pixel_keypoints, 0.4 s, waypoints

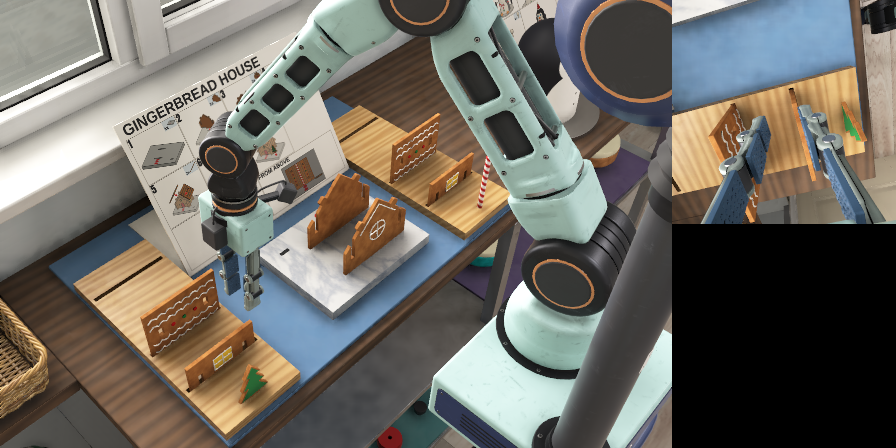R -147 101 1172, -3 73 68, 72 49 -49, 34. Base. Camera 1052, 0 -70 -71

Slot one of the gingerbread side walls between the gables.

R370581477369643482392672481 B500500500
